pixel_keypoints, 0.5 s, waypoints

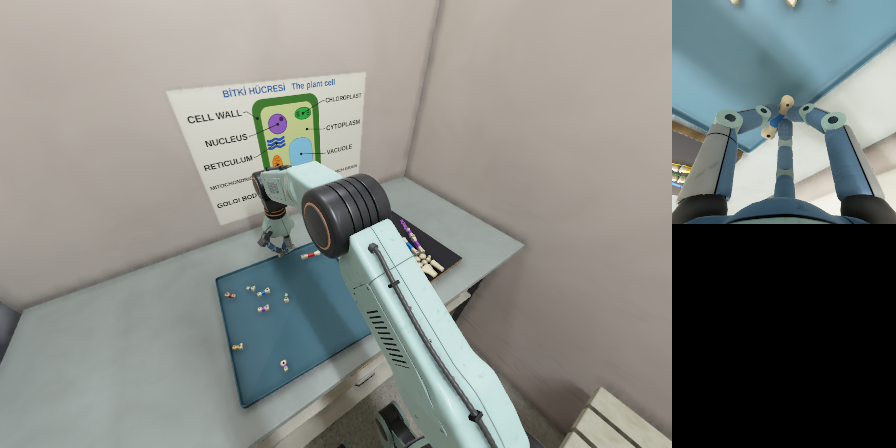R -176 84 781, -1 76 64, -70 -47 55, 10, tips 0 -16 146, 9 7 145, -9 7 145. Base. Camera 646, 0 -77 -64

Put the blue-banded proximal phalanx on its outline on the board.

R486479551488523547487518545t500506497i498497498m502497498 B500500500
